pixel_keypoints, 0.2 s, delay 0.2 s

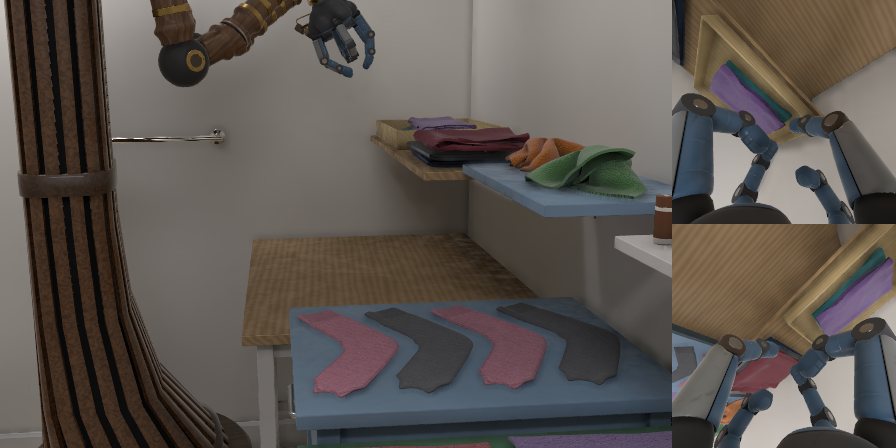R 52 -400 1903, 49 84 26, 87 -50 -2, 33, tips 0 -25 176, 34 0 132, 0 27 179, -34 0 133. L 59 -451 2194, 48 86 18, -87 49 2, 32, tips 0 24 177, 35 0 132, 0 -27 179, -34 0 132. Camera 1282, -1 -98 -20

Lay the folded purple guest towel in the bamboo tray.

R485198453502272453518258453t500500501i500500500m500500500r500500500 L481211487495273487509262487t500500500i499500501m500500500r500500500
